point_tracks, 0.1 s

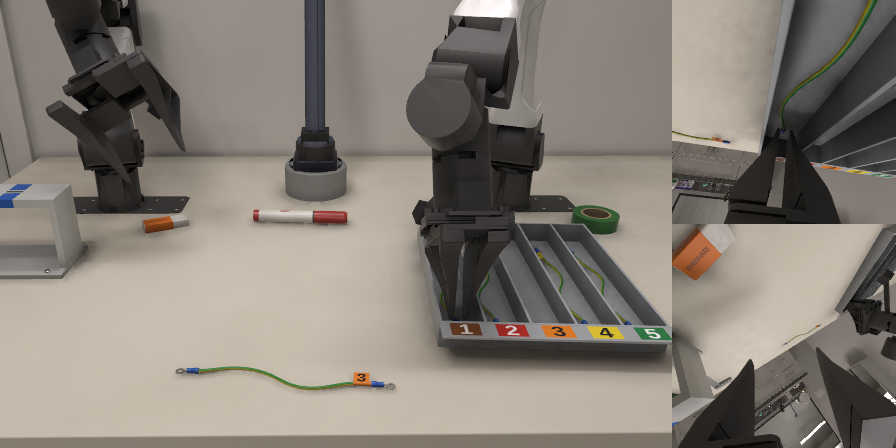R -227 -81 737, 46 84 -27, 88 -48 -1, 75. L 125 86 614, 1 99 -15, 100 -1 0, 12. Camera 344, 0 -92 -40
0: (115.7, 81.3, 0.770)
1: (117.4, 175.8, 0.738)
2: (184.8, 138.6, 0.737)
10: (452.5, 192.7, 0.632)
11: (472.5, 307.2, 0.614)
12: (441.5, 307.4, 0.614)

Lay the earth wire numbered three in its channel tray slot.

0: (115.7, 81.3, 0.770)
1: (117.5, 175.8, 0.738)
2: (184.8, 138.6, 0.737)
10: (453.2, 170.1, 0.617)
11: (472.1, 287.0, 0.596)
12: (440.0, 286.7, 0.596)
